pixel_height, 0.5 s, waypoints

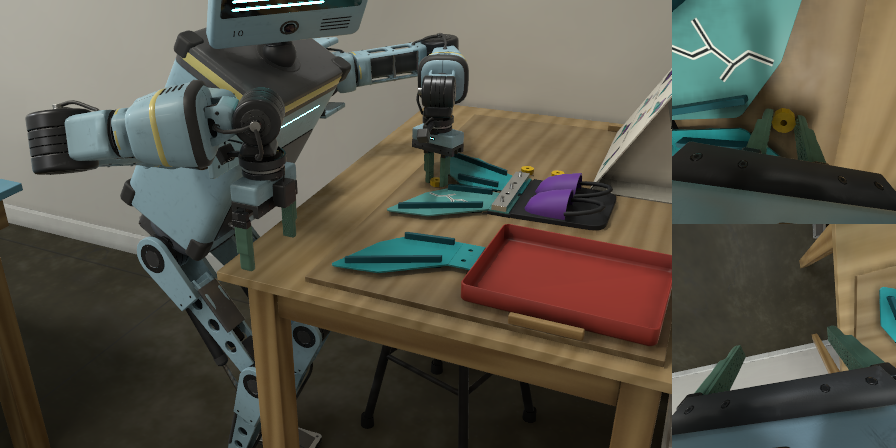R -119 534 1012, 0 100 0, 47 0 88, 110. L 214 672 1582, 1 100 -1, -74 1 68, 30. Base. Camera 703, -1 44 90, 100 3 0

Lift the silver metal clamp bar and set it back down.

R268244169 L436170051500500500516 B500500500
